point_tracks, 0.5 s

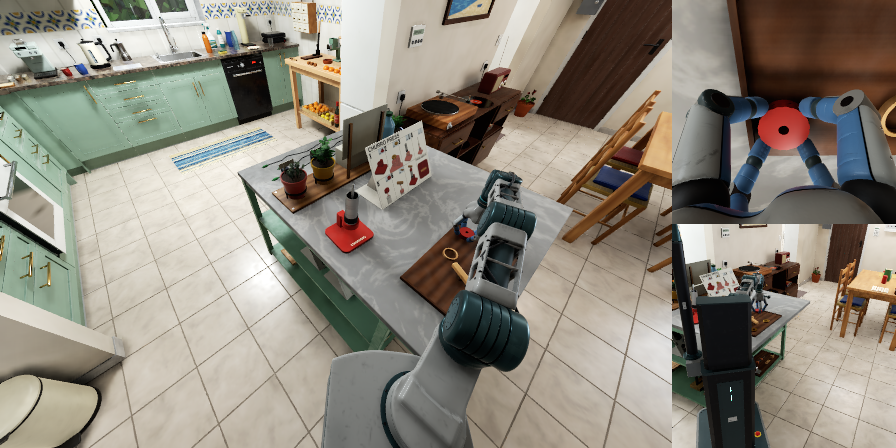R 555 34 950, 0 68 74, -100 -5 4, 54, tips 0 -37 157, 37 0 157, 0 36 157, -37 0 157. Base. Camera 753, 0 -68 -74
0: (479.5, 210.8, 0.861)
1: (475.0, 231.5, 0.948)
2: (457.1, 230.6, 0.951)
3: (0.000, -0.037, 0.157)
4: (0.037, 0.000, 0.157)
5: (0.000, 0.036, 0.157)
6: (-0.037, 0.000, 0.157)
base: (0.000, 0.000, 0.000)

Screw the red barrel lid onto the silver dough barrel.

0: (480.2, 208.0, 0.851)
1: (473.4, 228.7, 0.940)
2: (459.6, 228.9, 0.939)
3: (0.000, -0.029, 0.155)
4: (0.024, 0.000, 0.154)
5: (0.000, 0.024, 0.154)
6: (-0.024, 0.000, 0.154)
